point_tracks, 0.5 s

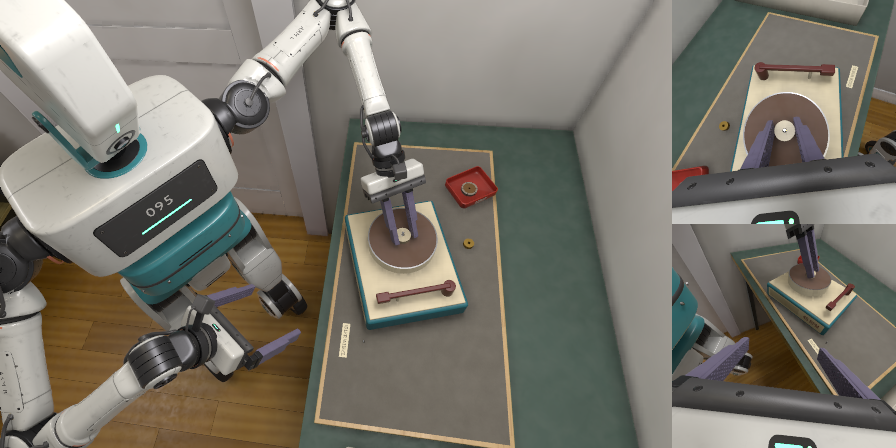R -133 180 828, 53 -10 84, 72 58 -38, 128. L 158 25 950, 25 84 48, -92 36 -15, 36. Base. Camera 963, -6 -50 -86
0: (224.4, 330.8, 0.727)
1: (245.8, 288.4, 0.856)
2: (294.0, 336.7, 0.800)
10: (393.8, 188.3, 0.892)
11: (392.2, 238.3, 0.945)
12: (414.0, 229.6, 0.954)
base: (0.000, 0.000, 0.000)

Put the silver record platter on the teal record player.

0: (224.2, 330.8, 0.726)
1: (245.6, 288.3, 0.856)
2: (293.9, 336.6, 0.800)
10: (393.8, 188.3, 0.893)
11: (389.5, 239.4, 0.944)
12: (416.7, 228.5, 0.955)
